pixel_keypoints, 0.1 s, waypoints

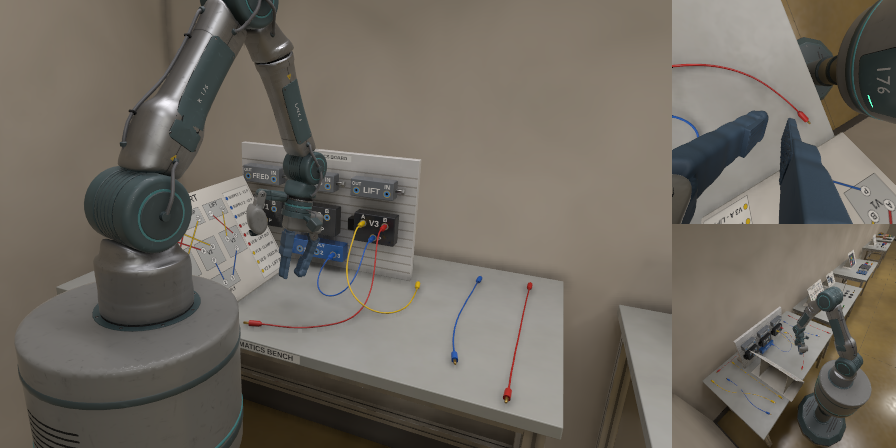R -115 112 1151, -18 97 14, -90 -11 -42, 22. Base. Camera 593, 3 -95 -31

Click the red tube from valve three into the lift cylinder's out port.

R449498506448573506434574496
